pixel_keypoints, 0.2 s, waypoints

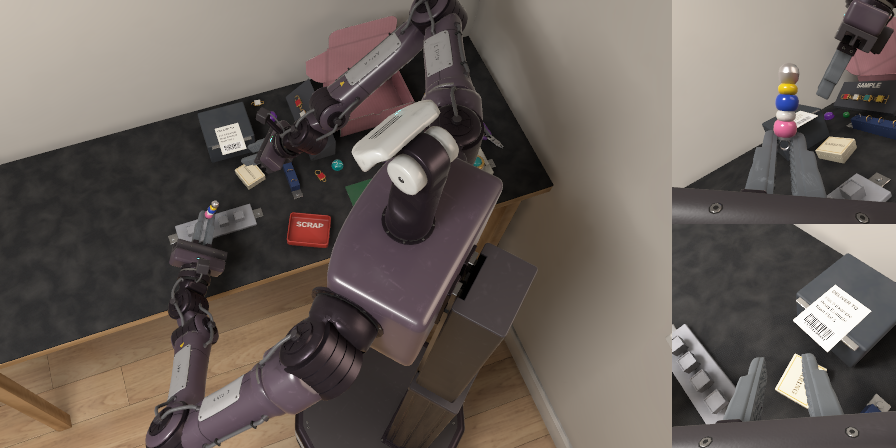R -200 -163 1620, -68 12 72, 33 -83 44, 30. L -287 -13 1534, 11 -90 42, 88 28 38, 10. Base. Camera 1521, 2 -45 -90

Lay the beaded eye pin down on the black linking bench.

R446381501411408501418383501 L360565500375492498366488501 B500500500
